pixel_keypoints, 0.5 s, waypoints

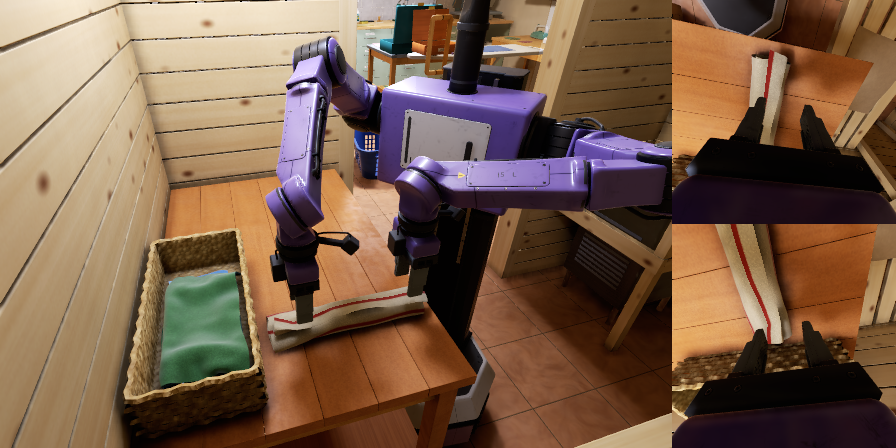R -64 147 709, -1 83 56, 28 54 -79, 50. L 140 108 757, -1 82 57, 28 55 -79, 50. Base. Camera 1418, 0 -84 -54

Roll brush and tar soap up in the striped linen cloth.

R456508512458572507466608507 L574481512575575507559543508 B500500500
